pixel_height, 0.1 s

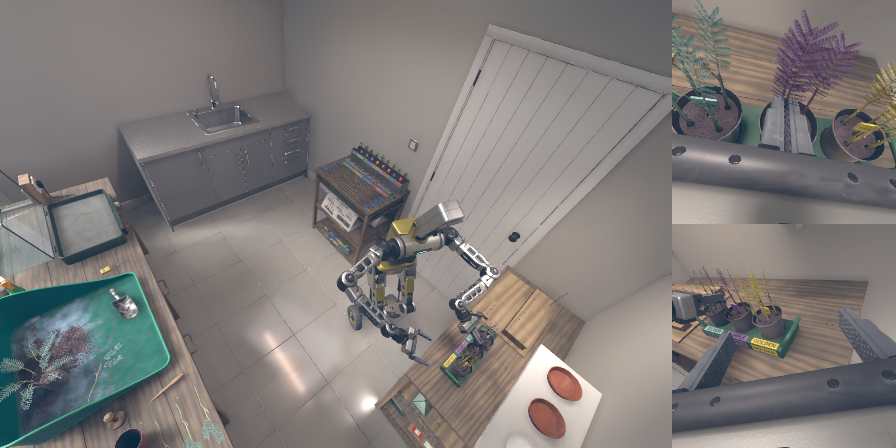R 567 1288 448, 91 26 -33, -35 0 -94, 110. L 886 1366 533, 54 44 -72, -80 0 -60, 3. Base. Camera 1475, 8 73 68, 99 -11 0

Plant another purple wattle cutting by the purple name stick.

R427350187 L476341093500500500503 B500500500
